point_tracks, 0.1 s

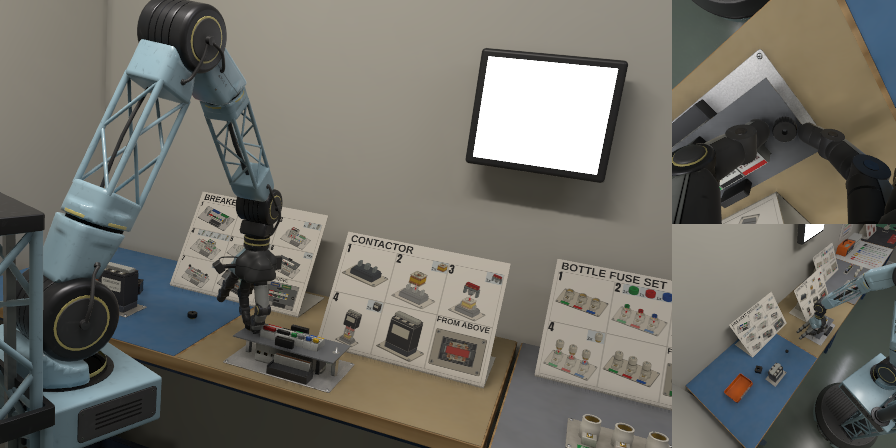R -199 224 1547, -10 97 23, -49 -25 84, 28, tips 0 -27 176, 30 125 157, 0 25 178, -30 125 156. Base. Camera 680, 11 -97 -23
0: (253.7, 269.7, 1.519)
1: (254.3, 322.1, 1.527)
2: (246.4, 314.5, 1.568)
3: (0.000, -0.027, 0.176)
4: (0.030, 0.125, 0.157)
5: (0.000, 0.025, 0.178)
6: (-0.030, 0.125, 0.156)
base: (0.000, 0.000, 0.000)

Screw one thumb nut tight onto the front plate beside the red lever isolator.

0: (253.5, 271.8, 1.521)
1: (254.3, 324.1, 1.529)
2: (246.1, 316.5, 1.569)
4: (0.030, 0.124, 0.158)
